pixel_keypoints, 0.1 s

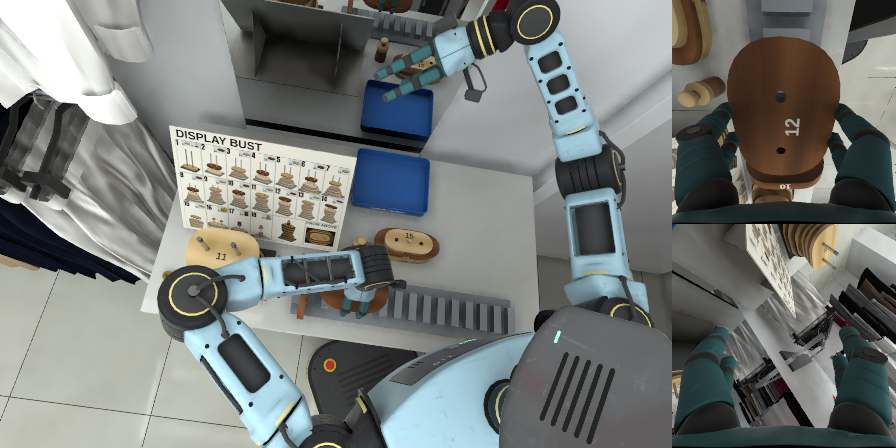R 106 -258 669, -83 23 51, -37 47 -80, 112, tips 19 -66 131, 19 66 131, -19 66 131, -19 -66 131. L 43 152 884, -11 34 93, -13 93 -35, 100, tips 18 58 131, 19 -59 131, -19 -59 131, -19 58 131. Base. Camera 1006, 9 -33 -94

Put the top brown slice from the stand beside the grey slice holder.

R625235500t500500500i500500500m500500500r500500500 L522590570511635566517572557t500476502i500539501m500539501r500462501 B500500500
